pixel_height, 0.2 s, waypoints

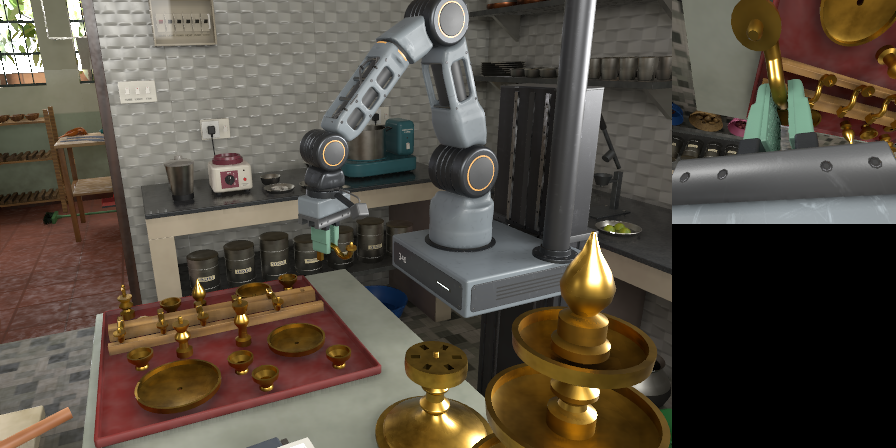R -33 352 965, -3 100 3, -64 1 -77, 11. Base. Camera 528, -1 31 95, 100 3 0

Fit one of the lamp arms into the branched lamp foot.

R340247188499466500489
